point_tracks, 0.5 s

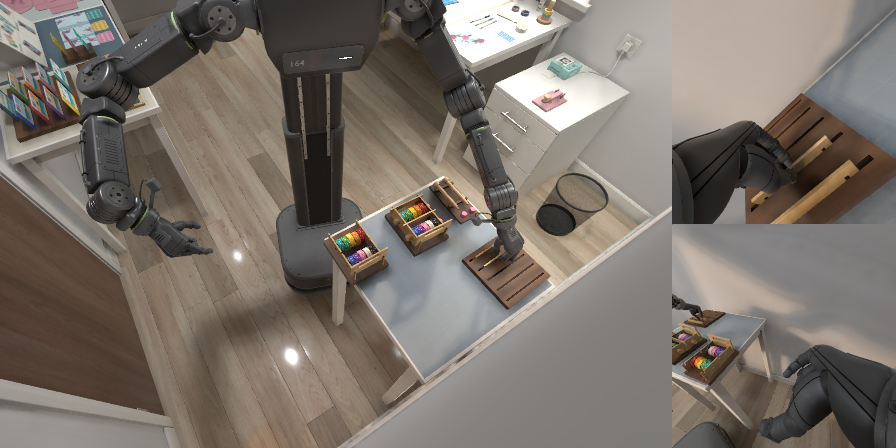R -314 34 845, 44 4 90, 53 80 -29, 39, tips 12 4 104, 12 74 105, 5 37 62, -8 34 56, -18 33 50. L 489 96 1077, 0 55 83, -55 -70 46, 0, tips 13 -32 105, 18 -44 105, 4 -44 104, -8 -34 56, -18 -33 50. Base. Camera 986, 1 -54 -84
0: (156.6, 237.4, 0.738)
1: (196.5, 227.4, 0.854)
2: (207.0, 247.6, 0.837)
3: (0.012, 0.004, 0.104)
4: (0.012, 0.074, 0.105)
5: (0.005, 0.037, 0.062)
6: (-0.008, 0.034, 0.056)
7: (-0.018, 0.033, 0.050)
10: (514.9, 234.0, 0.977)
11: (495.6, 252.6, 1.082)
12: (500.6, 257.5, 1.073)
13: (0.013, -0.032, 0.105)
14: (0.018, -0.044, 0.105)
15: (0.004, -0.044, 0.104)
16: (-0.008, -0.034, 0.056)
17: (-0.018, -0.033, 0.050)
base: (0.000, 0.000, 0.000)

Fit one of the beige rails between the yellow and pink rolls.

0: (156.6, 237.4, 0.738)
1: (196.5, 227.3, 0.854)
2: (207.1, 247.7, 0.837)
4: (0.012, 0.075, 0.105)
5: (0.005, 0.037, 0.063)
6: (-0.008, 0.034, 0.055)
7: (-0.017, 0.033, 0.050)
10: (503.7, 223.9, 0.944)
11: (485.7, 245.1, 1.047)
12: (490.9, 250.0, 1.038)
13: (0.013, -0.046, 0.099)
14: (0.017, -0.037, 0.102)
15: (0.004, -0.037, 0.100)
